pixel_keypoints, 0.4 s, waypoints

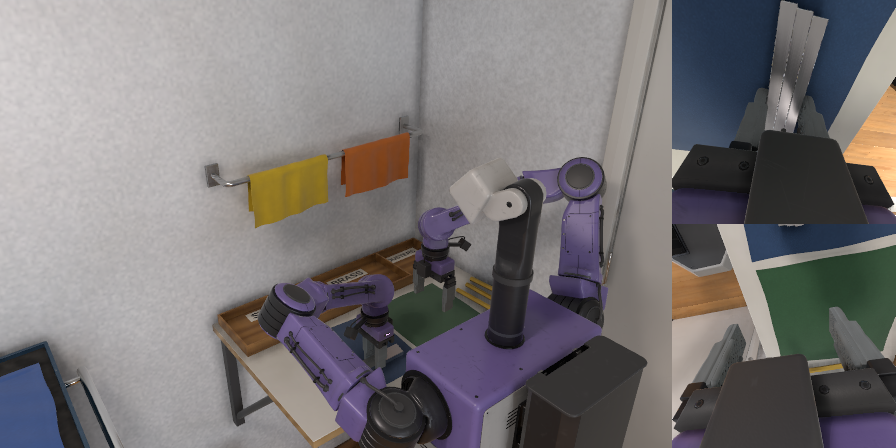R 249 187 1472, 3 89 45, -57 -35 74, 94. L 100 347 1470, 3 89 45, 57 35 -74, 35. Base. Camera 1001, -3 -89 -45

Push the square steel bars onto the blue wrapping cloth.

R597546500 L535644505538703514534697496 B500500500
